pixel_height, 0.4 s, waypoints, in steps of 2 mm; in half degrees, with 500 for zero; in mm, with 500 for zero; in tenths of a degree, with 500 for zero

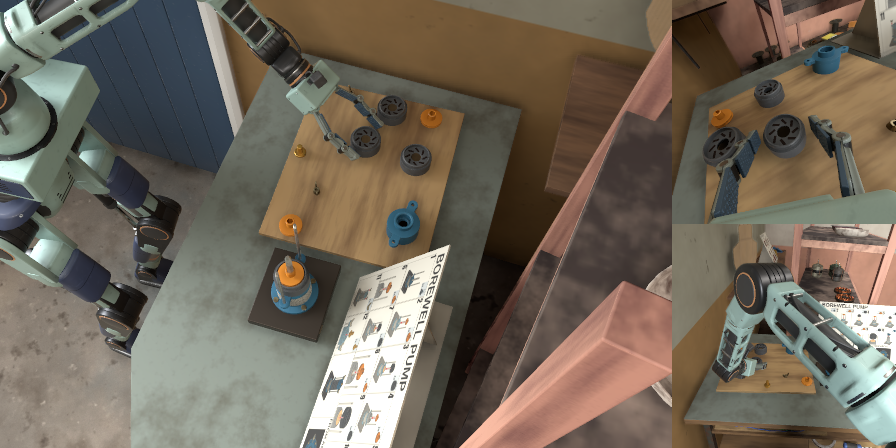R 34 1216 819, 69 56 -45, -55 1 -84, 85. Base. Camera 2054, -2 89 45, 100 2 0

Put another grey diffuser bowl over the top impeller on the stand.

R362136419500500500474 B500500500
